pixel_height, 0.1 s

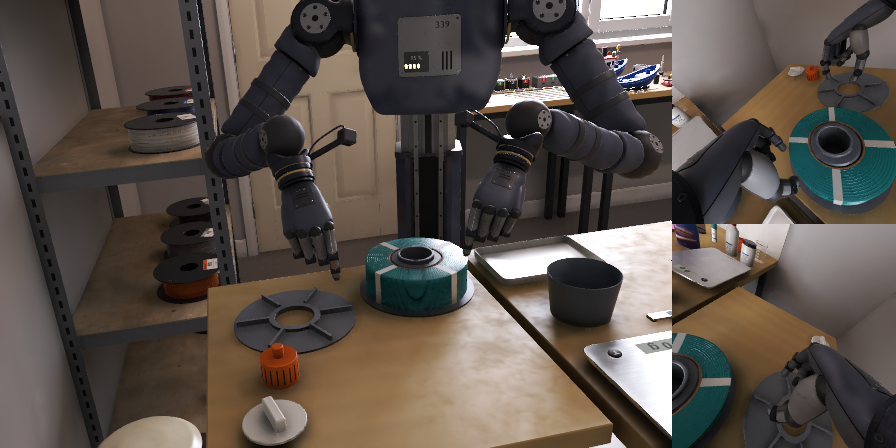R -32 407 856, 20 98 3, 15 0 -99, 29, tips 15 14 125, 15 73 126, 6 44 75, -10 40 66, -22 39 59. L 200 408 916, -28 95 11, 37 0 93, 26, tips 15 -19 124, 15 -76 125, 6 -44 75, -10 -40 66, -22 -39 59. Base. Camera 502, -2 37 93, 100 6 0

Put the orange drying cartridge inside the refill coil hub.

R317278093498493505498t500498500i500497500m500500500r500500500l500500501 L466237108499514498498t500501500i500503500m500500499r499500500l500500501 B500500500
